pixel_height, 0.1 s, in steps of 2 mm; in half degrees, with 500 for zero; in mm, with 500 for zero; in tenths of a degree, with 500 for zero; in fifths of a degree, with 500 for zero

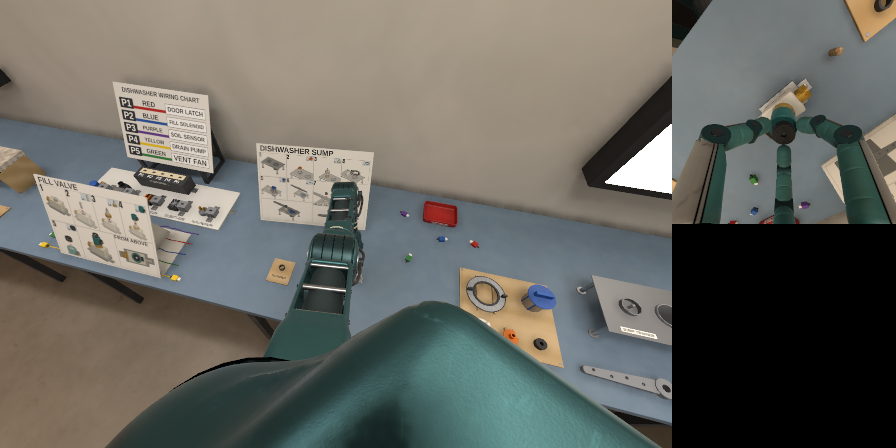R 29 775 415, -1 100 1, -10 -1 99, 35, tips 0 -26 152, 22 13 153, -22 13 152. Base. Head -49 54. Camera 1716, 0 81 58, 100 0 0

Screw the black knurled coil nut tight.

R344258470501449499499t500501500i500500500m500500500 B500500500
